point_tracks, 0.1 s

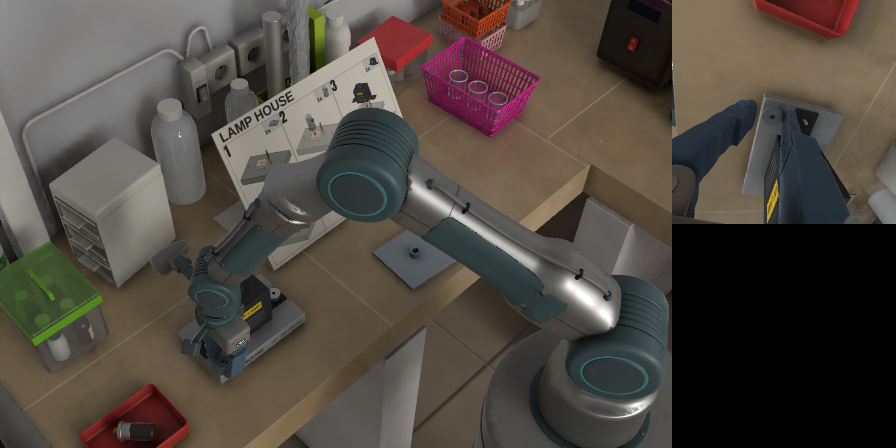R -206 222 1499, -11 57 81, -67 -65 36, 35. Camera 1328, 0 -66 -75
0: (216.1, 317.4, 1.402)
1: (226.2, 361.6, 1.490)
2: (206.7, 339.6, 1.509)

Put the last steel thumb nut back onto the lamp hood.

0: (217.8, 323.1, 1.411)
1: (227.7, 366.8, 1.499)
2: (208.4, 344.8, 1.519)
